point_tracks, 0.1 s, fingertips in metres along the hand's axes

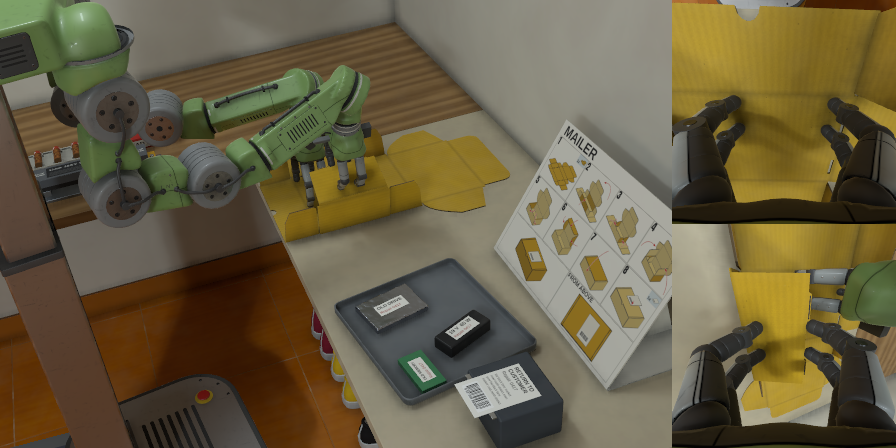R 18 -111 1867, -1 56 83, -31 -79 53, 47, tips 18 -31 146, 18 32 147, -18 32 147, -18 -31 146. L -57 -83 2016, 6 81 58, -30 -54 78, 96, tips 19 56 146, 18 -56 146, -18 -56 147, -18 55 147. Base. Camera 1134, -10 -80 -59
0: (344.5, 134.2, 1.767)
1: (348.7, 182.6, 1.849)
2: (338.6, 158.6, 1.884)
3 thumb: (0.018, -0.031, 0.146)
4 index: (0.018, 0.032, 0.147)
5 middle: (-0.018, 0.032, 0.147)
6 ring: (-0.018, -0.031, 0.146)
10: (306.0, 141.3, 1.946)
11: (302.9, 174.1, 2.062)
12: (317.2, 199.8, 1.971)
13 thumb: (0.019, 0.056, 0.146)
14 index: (0.018, -0.056, 0.146)
15 middle: (-0.018, -0.056, 0.147)
16 ring: (-0.018, 0.055, 0.147)
base: (0.000, 0.000, 0.000)

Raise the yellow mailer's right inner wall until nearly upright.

0: (345.4, 135.5, 1.769)
1: (349.1, 183.5, 1.852)
2: (339.1, 159.8, 1.886)
4 index: (0.018, 0.031, 0.147)
5 middle: (-0.018, 0.031, 0.147)
6 ring: (-0.018, -0.028, 0.146)
10: (306.7, 145.1, 1.953)
11: (302.6, 177.8, 2.067)
12: (316.7, 203.8, 1.976)
15 middle: (-0.018, -0.062, 0.147)
16 ring: (-0.018, 0.059, 0.146)
